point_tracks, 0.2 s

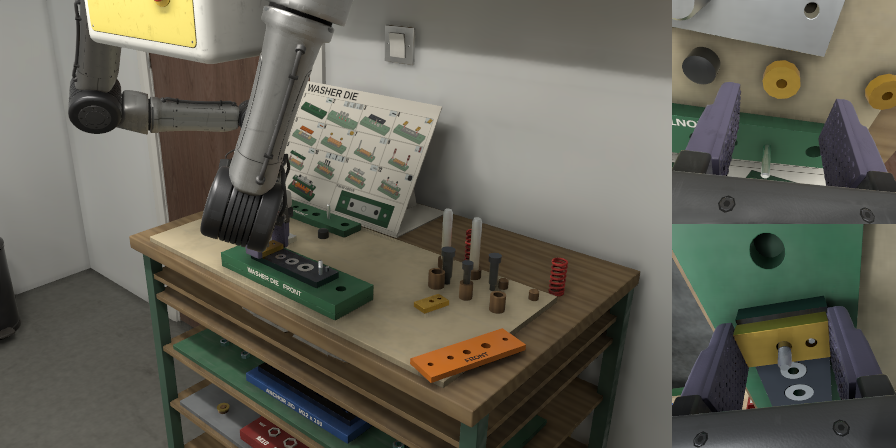R -132 39 1349, 1 92 39, 69 -29 66, 56. L -176 -70 1596, 1 92 39, -72 -26 64, 56. Base. Camera 635, -1 -92 -39
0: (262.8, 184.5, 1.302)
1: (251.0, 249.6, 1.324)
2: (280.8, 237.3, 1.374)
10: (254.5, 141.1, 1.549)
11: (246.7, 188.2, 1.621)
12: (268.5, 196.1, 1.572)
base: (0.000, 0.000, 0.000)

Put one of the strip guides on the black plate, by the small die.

0: (262.9, 185.0, 1.303)
1: (248.2, 251.3, 1.320)
2: (283.5, 236.8, 1.379)
10: (254.5, 141.1, 1.549)
11: (246.7, 188.1, 1.621)
12: (268.6, 196.1, 1.572)
